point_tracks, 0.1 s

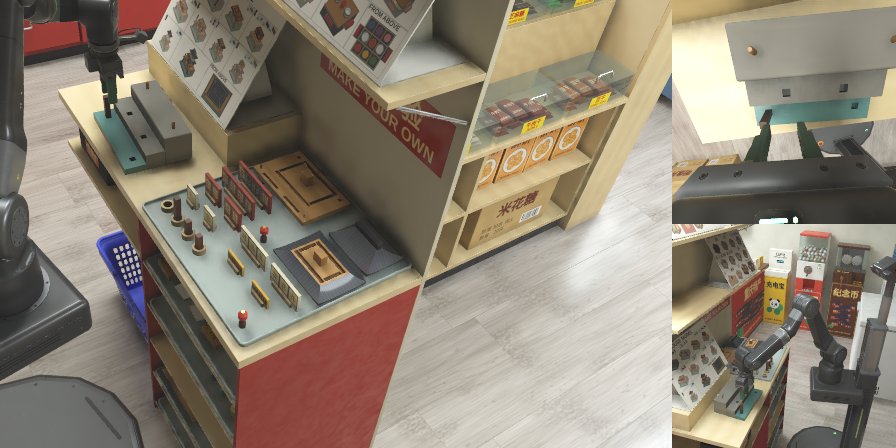R -549 -317 1766, -12 71 69, 51 65 -57, 37. Base. Camera 1179, 12 -71 -69
0: (103.6, 49.1, 1.683)
1: (104.7, 86.1, 1.783)
2: (112.4, 98.8, 1.750)
base: (0.000, 0.000, 0.000)

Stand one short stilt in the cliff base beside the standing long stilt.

0: (112.5, 60.4, 1.653)
1: (113.0, 97.5, 1.752)
2: (121.1, 110.6, 1.720)
